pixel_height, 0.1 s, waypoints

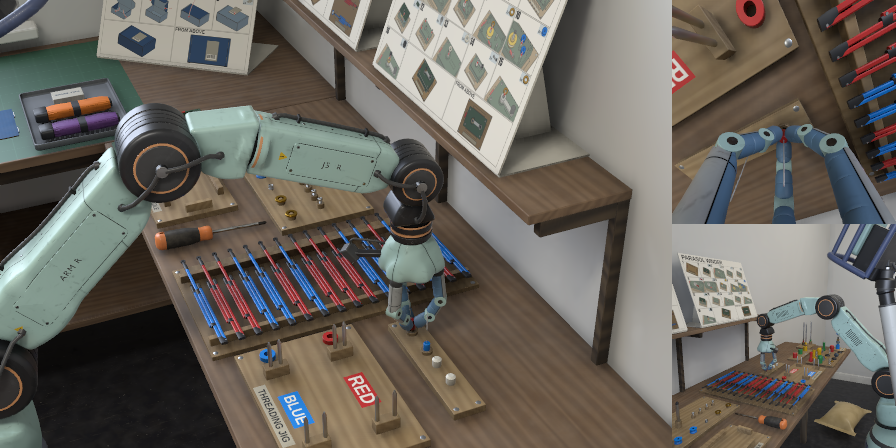R 81 920 1195, 1 100 -1, 61 0 79, 5, tips 0 -11 146, 9 5 146, -9 5 146. Base. Camera 952, -2 53 85, 100 4 0

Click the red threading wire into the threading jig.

R406305056501501500495t500507496i489494494m510494494 B500500500
